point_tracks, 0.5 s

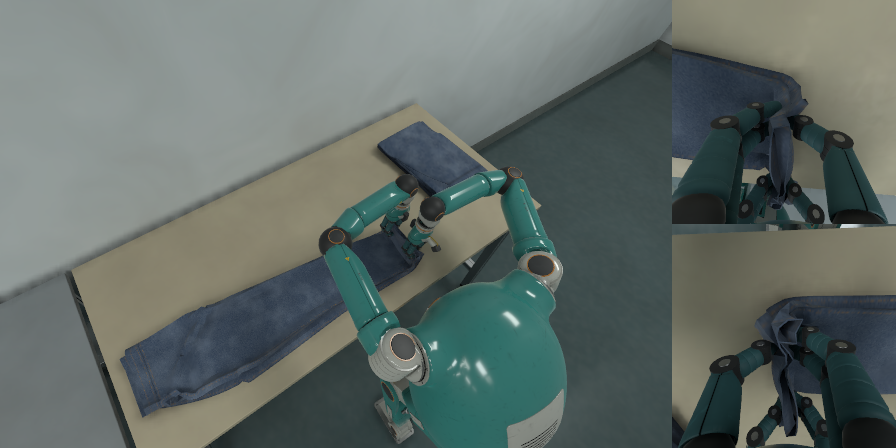R 262 94 1310, -9 59 80, -81 42 -40, 1, tips 0 -11 145, 12 8 145, -12 7 146. L 199 19 1360, -7 58 81, 81 -44 38, 1, tips 0 8 146, 12 -10 146, -12 -10 146. Base. Camera 1195, 3 -56 -83
0: (421.0, 230.4, 1.213)
1: (413.9, 249.1, 1.314)
2: (409.3, 252.0, 1.305)
3: (0.000, -0.011, 0.145)
4: (0.012, 0.008, 0.145)
5: (-0.012, 0.007, 0.146)
10: (397.9, 207.7, 1.262)
11: (393.3, 227.1, 1.364)
12: (388.8, 229.7, 1.356)
13: (0.000, 0.008, 0.146)
14: (0.012, -0.010, 0.146)
15: (-0.012, -0.010, 0.146)
base: (0.000, 0.000, 0.000)

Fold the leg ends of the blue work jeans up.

0: (414.1, 228.7, 1.162)
1: (407.2, 248.4, 1.263)
2: (402.7, 251.1, 1.255)
3: (0.000, 0.019, 0.126)
4: (0.012, -0.014, 0.134)
5: (-0.012, -0.018, 0.133)
10: (389.8, 204.9, 1.211)
11: (385.9, 225.1, 1.313)
12: (381.4, 227.7, 1.306)
13: (0.000, -0.023, 0.125)
14: (0.012, 0.013, 0.134)
15: (-0.012, 0.013, 0.134)
